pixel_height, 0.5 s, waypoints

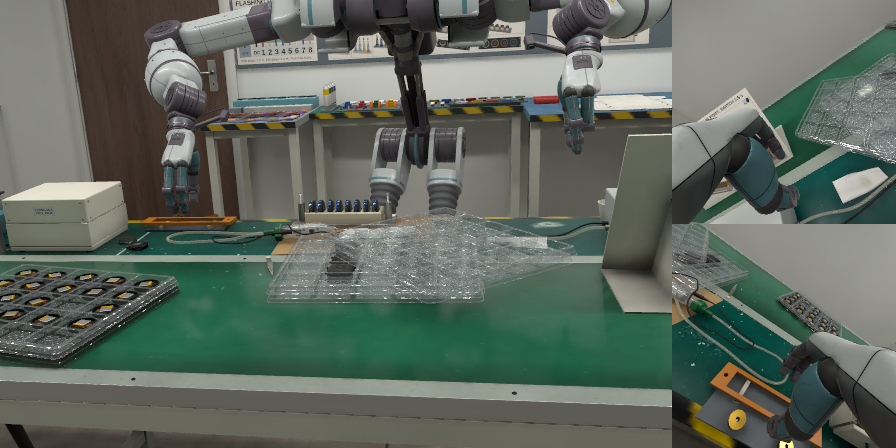R -378 374 1600, 0 100 0, -17 0 -99, 66, tips 21 15 153, 34 102 154, 9 101 155. L 441 233 1311, 0 100 -1, 18 1 98, 30, tips 22 -23 153, 22 -93 155, 9 -54 92. Base. Camera 441, -2 27 96, 100 6 0

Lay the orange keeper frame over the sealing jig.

R187218022500500500495t500502500i500497500m500498500 L573140208500500500501t500500500i500500500m500500500
